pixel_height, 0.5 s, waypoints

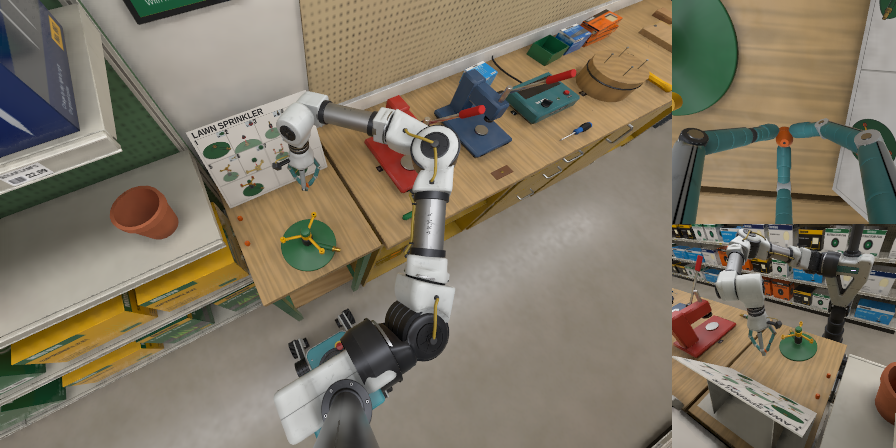R -109 810 529, 0 100 0, -5 0 100, 13, tips 0 -12 198, 11 6 198, -11 7 198. Camera 907, 0 91 42, 100 0 0

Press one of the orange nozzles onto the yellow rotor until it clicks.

R311207130499500500488t500508497i488493495m511495496
